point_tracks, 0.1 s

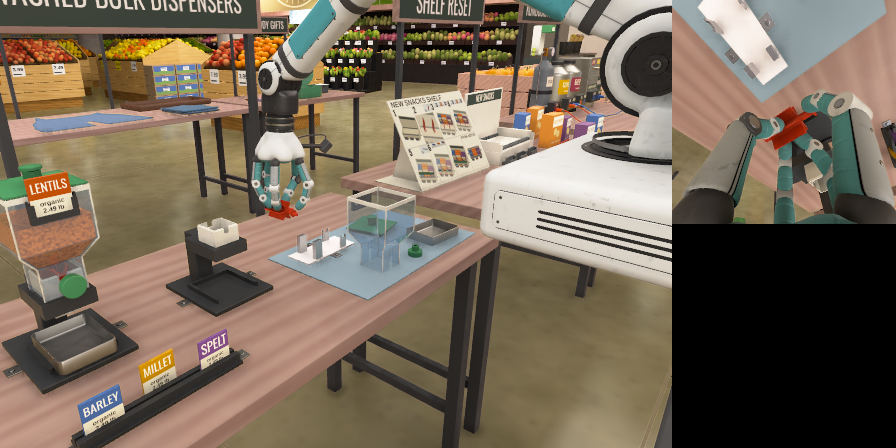R -121 -51 1046, -4 95 31, -66 21 -72, 21, tips 0 -13 146, 44 -14 147, 12 18 148, -11 18 148, -44 -14 147. Base. Camera 480, -1 -93 -36
0: (278.9, 143.7, 1.010)
1: (285.9, 197.7, 1.061)
2: (271.7, 201.0, 1.032)
3: (0.000, -0.013, 0.146)
4: (0.044, -0.014, 0.147)
5: (0.012, 0.018, 0.148)
6: (-0.011, 0.018, 0.148)
7: (-0.044, -0.014, 0.147)
base: (0.000, 0.000, 0.000)

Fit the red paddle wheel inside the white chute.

0: (259.0, 138.1, 0.970)
1: (265.5, 194.7, 1.018)
2: (255.7, 197.1, 0.999)
3: (0.000, 0.000, 0.138)
5: (0.010, 0.006, 0.144)
6: (-0.009, 0.008, 0.144)
